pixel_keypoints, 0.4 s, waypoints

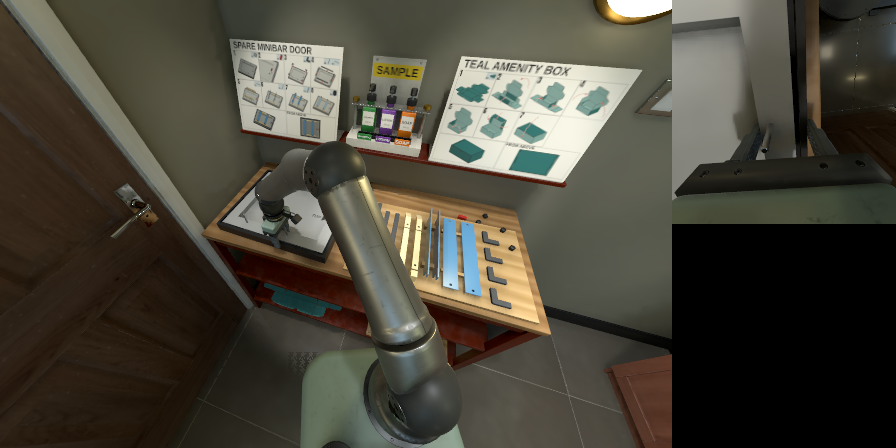R -201 51 835, 0 65 76, -35 71 -61, 61. Base. Camera 697, 0 -66 -75

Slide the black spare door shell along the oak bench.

R439490490450512487441533495 B500500500
